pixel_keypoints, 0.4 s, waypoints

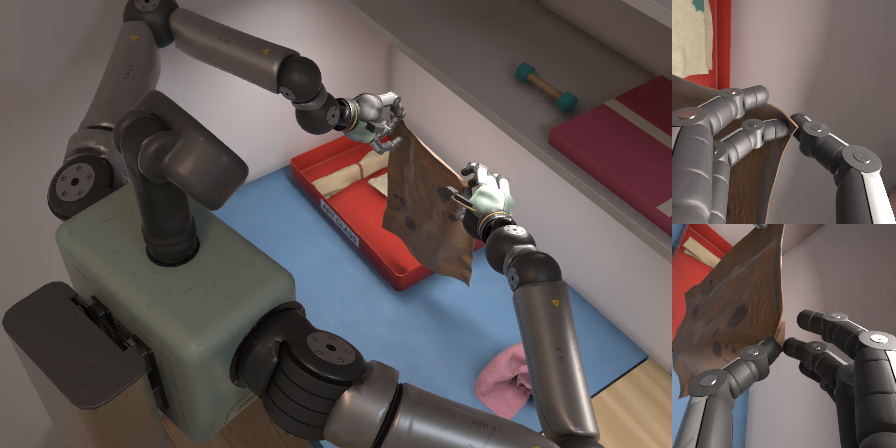R 242 -65 1381, -10 -45 89, 47 -81 -36, 0, tips 0 -11 145, 23 19 146, 0 6 145, -23 20 146. L 116 -204 1508, 63 -5 77, 40 -84 -38, 0, tips 0 12 145, 23 -21 147, 0 -3 139, -23 -32 147. Base. Camera 1349, 1 -69 -73

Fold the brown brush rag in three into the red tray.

R652489500631451499635440501t500504499i500500500m500494497r500500500 L521338500560336500556349500t500495498i500499500m500507496r500499501 B500500500
